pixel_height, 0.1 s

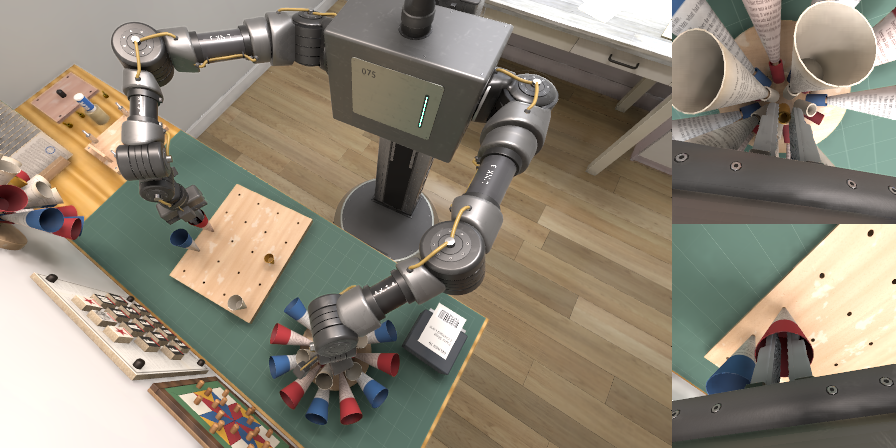R -459 805 378, 0 100 -1, 84 0 54, 10. L -65 843 25, -9 100 -4, -40 0 92, 14. Base. Camera 925, -6 91 40, 100 7 0

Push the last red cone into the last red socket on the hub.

R197218126500500500502 L333348080500499500496 B500500500
